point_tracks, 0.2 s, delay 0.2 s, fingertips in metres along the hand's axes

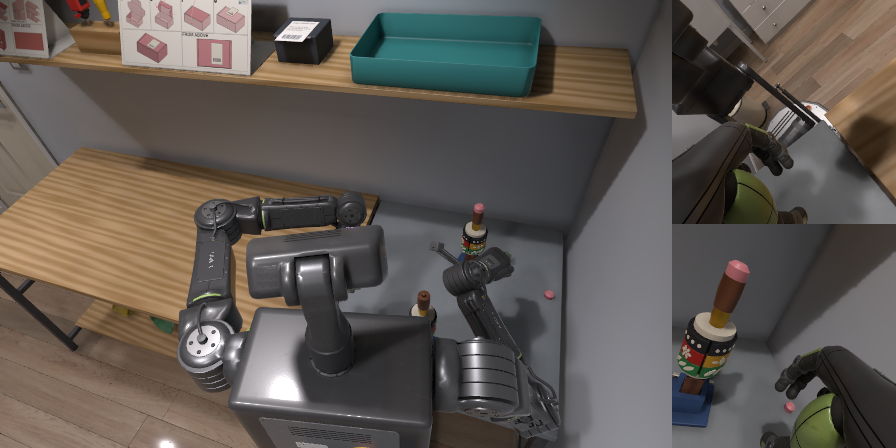R 398 121 1145, 27 41 87, 76 -65 7, 42, tips 15 18 124, 23 76 125, 6 75 125, -10 40 66, -22 39 59. L 24 147 1105, 21 48 85, 35 -85 40, 41, tips 15 -19 124, 23 -74 125, 6 -75 125, -10 -40 66, -22 -39 59. Base. Camera 1889, -11 -69 -72
0: (489.4, 253.6, 1.040)
1: (478.8, 277.3, 1.143)
2: (496.5, 261.6, 1.147)
3 thumb: (0.015, 0.018, 0.124)
4 index: (0.023, 0.076, 0.125)
5 middle: (0.006, 0.075, 0.125)
6 ring: (-0.010, 0.040, 0.066)
7 little: (-0.022, 0.039, 0.059)
10: (334.6, 261.8, 1.003)
11: (348.6, 270.6, 1.117)
12: (340.4, 292.3, 1.093)
13 thumb: (0.015, -0.019, 0.124)
14 index: (0.023, -0.074, 0.125)
15 middle: (0.006, -0.075, 0.125)
16 ring: (-0.010, -0.040, 0.066)
17 little: (-0.022, -0.039, 0.059)
base: (0.000, 0.000, 0.000)

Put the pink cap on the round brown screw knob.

0: (501.8, 256.5, 1.065)
1: (490.1, 280.0, 1.167)
2: (511.2, 268.8, 1.164)
6 ring: (-0.010, 0.041, 0.066)
7 little: (-0.021, 0.039, 0.059)
10: (335.1, 261.7, 1.003)
11: (348.9, 270.6, 1.117)
12: (340.7, 292.2, 1.093)
13 thumb: (0.016, -0.019, 0.124)
14 index: (0.024, -0.074, 0.125)
17 little: (-0.021, -0.039, 0.059)
